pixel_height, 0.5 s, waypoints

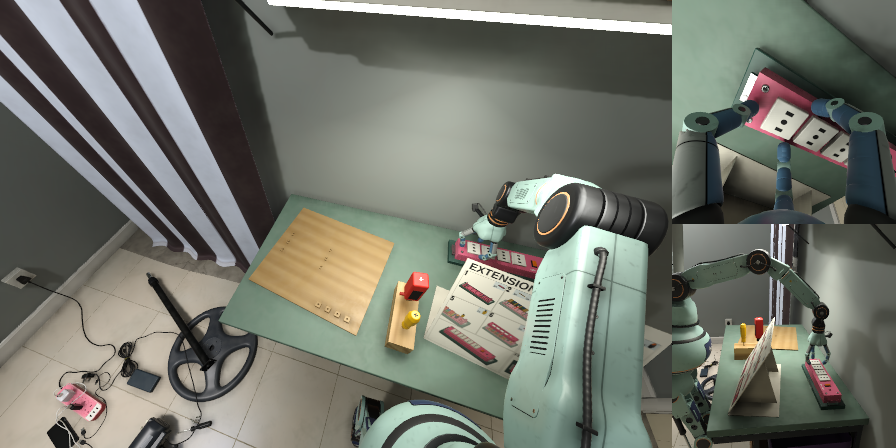R 500 729 455, 1 100 -1, 96 -2 -29, 67, tips 0 -41 147, 37 22 147, -35 20 146. Base. Camera 803, 0 79 61, 100 0 0

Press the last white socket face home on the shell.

R475244084500499500496t500501500i496498500m500499500 B500499500
